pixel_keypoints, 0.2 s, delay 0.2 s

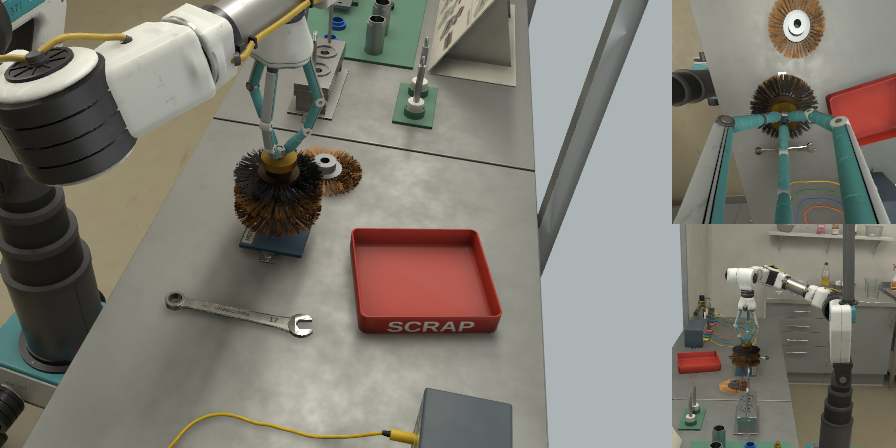R -82 -113 1005, -7 74 67, 70 52 -49, 12, tips 0 -12 199, 11 7 199, -11 6 199. Base. Camera 767, 7 -74 -67

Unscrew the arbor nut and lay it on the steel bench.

R444273499436380493449385506t500512496i488491495m514492494 B500500500
